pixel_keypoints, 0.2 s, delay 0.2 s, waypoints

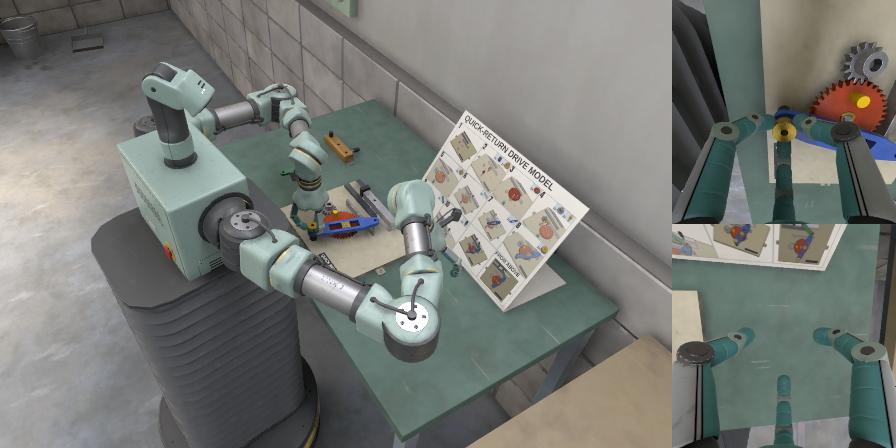R 231 101 1213, 34 63 70, 0 75 -66, 75, tips 0 -46 147, 39 23 146, -39 22 146. L -65 4 1435, 1 71 70, 49 -62 61, 24, tips 0 20 147, 17 -10 146, -17 -10 146. Base. Camera 1057, -1 -72 -70

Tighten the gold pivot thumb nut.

R586516500595542498600586502t500500499i500500500m500500500 L474452500481500491470501509t500493497i493504497m508505496 B500500500
